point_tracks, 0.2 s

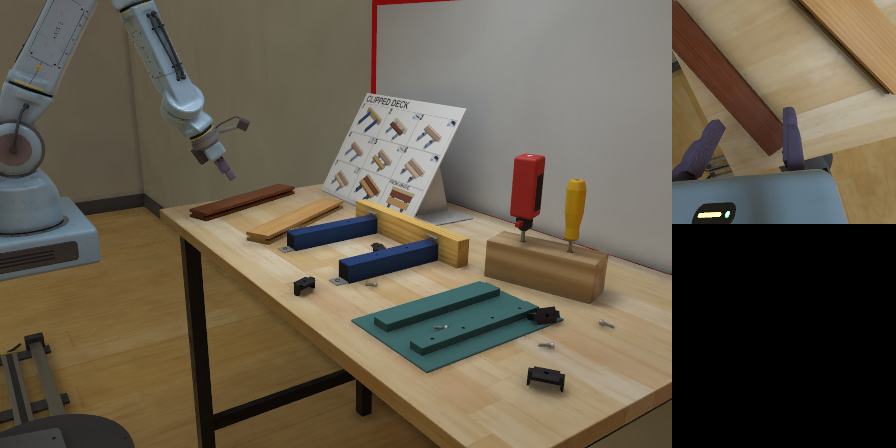R -251 -117 1418, 46 76 45, 39 28 -88, 72. Base. Camera 431, 0 -95 -31
0: (199.9, 130.8, 1.364)
1: (224.1, 169.4, 1.458)
2: (233.4, 177.3, 1.377)
base: (0.000, 0.000, 0.000)

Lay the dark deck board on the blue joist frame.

0: (204.4, 138.4, 1.385)
1: (228.1, 172.6, 1.486)
2: (242.7, 179.9, 1.411)
